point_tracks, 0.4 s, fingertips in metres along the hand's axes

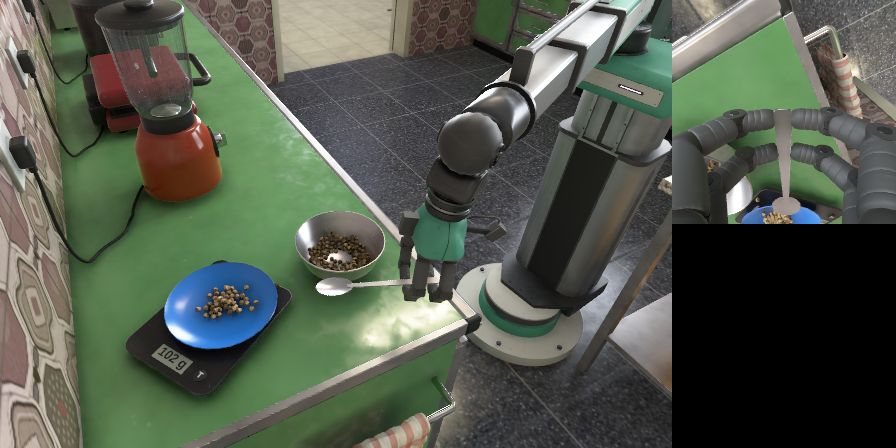R 123 95 694, -14 77 62, 3 63 -77, 9, tips 18 -13 130, 18 12 129, -18 12 136, -18 -12 136. Camera 598, 0 -76 -65
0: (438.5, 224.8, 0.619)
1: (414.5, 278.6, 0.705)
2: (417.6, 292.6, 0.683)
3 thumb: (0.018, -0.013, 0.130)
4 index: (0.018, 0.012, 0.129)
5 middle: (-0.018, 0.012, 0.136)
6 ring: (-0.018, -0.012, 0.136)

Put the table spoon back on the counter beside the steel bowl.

0: (453.3, 217.9, 0.631)
1: (428.4, 273.1, 0.714)
2: (432.0, 282.6, 0.699)
3 thumb: (0.018, -0.008, 0.127)
4 index: (0.018, 0.005, 0.125)
5 middle: (-0.018, 0.002, 0.131)
6 ring: (-0.018, -0.002, 0.131)
